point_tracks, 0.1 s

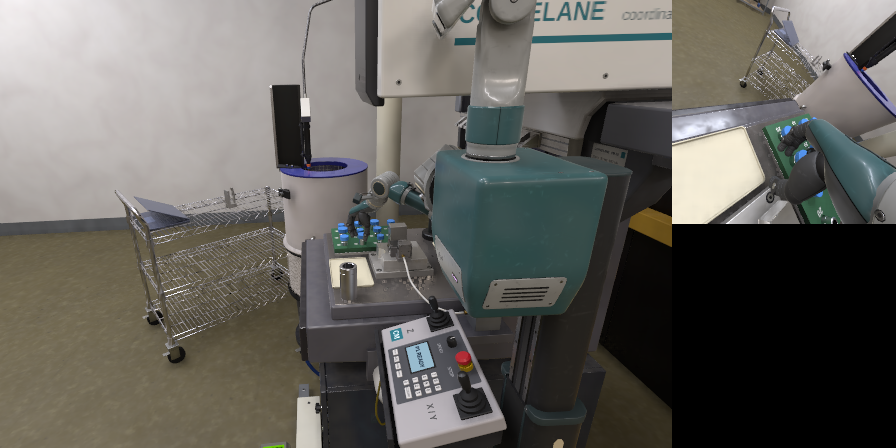R 81 39 1329, 3 93 36, -64 -25 73, 38, tips 15 20 124, 23 73 125, 7 74 125, -10 40 66, -21 39 59. Base. Camera 610, -3 -93 -36
0: (358.1, 200.8, 1.287)
1: (364.5, 236.7, 1.308)
2: (352.8, 232.0, 1.351)
3: (0.015, 0.020, 0.124)
4: (0.023, 0.073, 0.125)
5: (0.007, 0.074, 0.125)
6: (-0.010, 0.040, 0.066)
7: (-0.021, 0.039, 0.059)
base: (0.000, 0.000, 0.000)

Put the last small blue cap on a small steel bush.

0: (356.8, 204.5, 1.252)
1: (364.1, 241.0, 1.276)
2: (350.6, 236.7, 1.314)
3: (0.016, 0.020, 0.124)
